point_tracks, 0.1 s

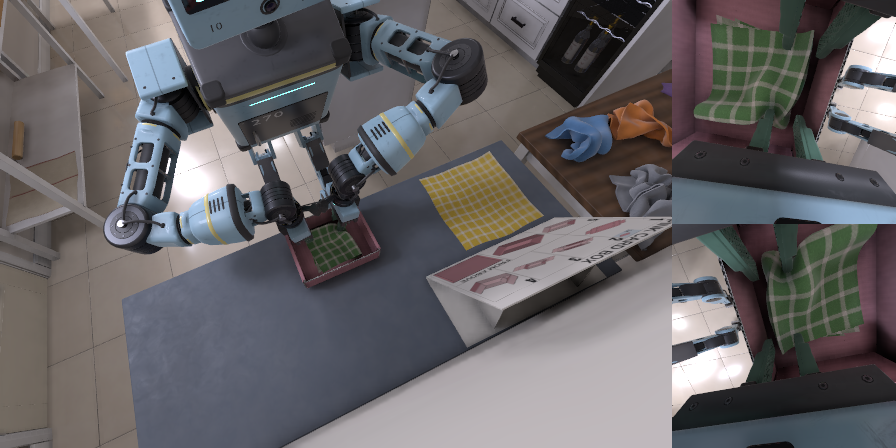R -83 27 869, 22 37 90, 40 81 -43, 28. L 6 -6 880, -9 51 86, -40 -81 44, 28. Base. Camera 819, -6 -45 -89
0: (290.9, 216.1, 0.761)
1: (302.6, 225.7, 0.879)
2: (308.8, 239.7, 0.859)
10: (341.8, 196.3, 0.777)
11: (333.9, 214.2, 0.890)
12: (340.6, 227.7, 0.869)
base: (0.000, 0.000, 0.000)

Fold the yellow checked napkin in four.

0: (289.7, 212.6, 0.736)
1: (301.8, 222.8, 0.855)
2: (308.4, 237.7, 0.834)
10: (342.1, 192.4, 0.753)
11: (333.7, 210.9, 0.867)
12: (340.9, 225.3, 0.845)
